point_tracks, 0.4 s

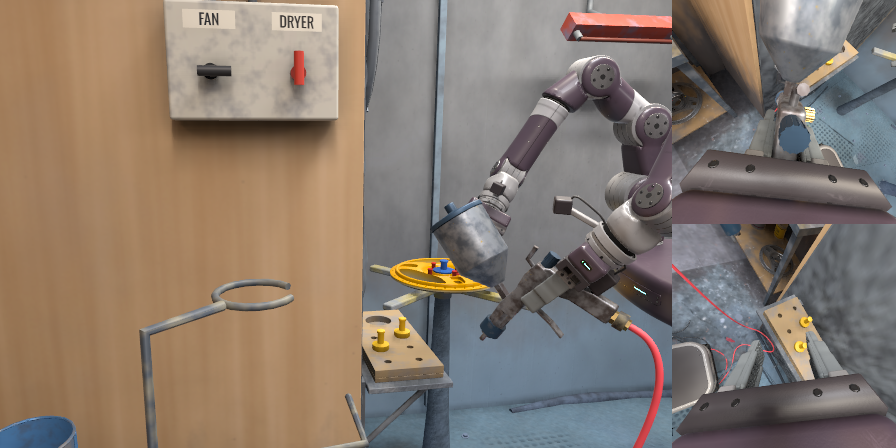R 277 67 1105, -51 81 -30, -86 -50 12, 60. L 316 117 812, -56 63 54, 59 -15 79, 27. Base. Camera 473, 0 -98 -19
0: (487.8, 209.8, 1.141)
1: (481.0, 263.9, 1.100)
2: (447.9, 245.1, 1.110)
10: (599.2, 252.1, 0.747)
11: (539.5, 293.5, 0.831)
12: (530.9, 301.5, 0.793)
base: (0.000, 0.000, 0.000)

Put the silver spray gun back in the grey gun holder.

0: (489.2, 209.3, 1.141)
1: (482.5, 263.4, 1.100)
2: (449.3, 244.6, 1.109)
10: (603.4, 250.6, 0.745)
11: (540.3, 293.9, 0.818)
12: (536.8, 297.3, 0.803)
